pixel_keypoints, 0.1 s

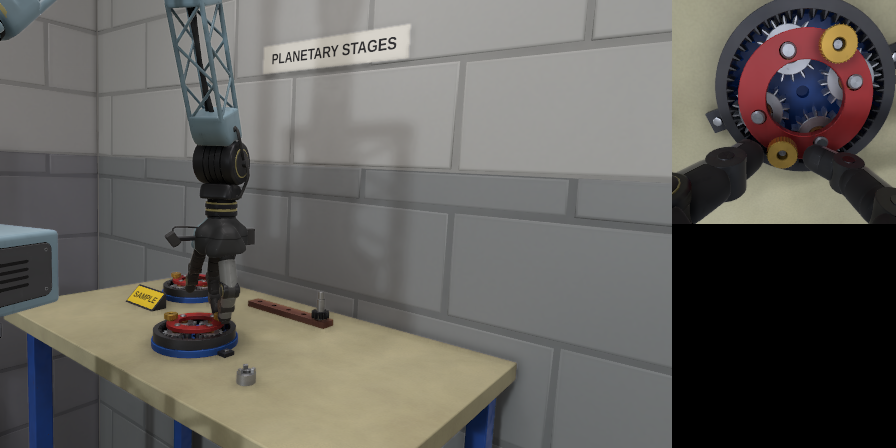R -223 160 959, -4 99 12, -48 -12 87, 30, tips 0 -28 176, 30 125 157, 0 25 178, -30 121 160. Base. Camera 348, 5 -99 -11

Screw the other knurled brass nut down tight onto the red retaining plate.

R385531499391625510378619489t500505500i500500500m500494500r500503497
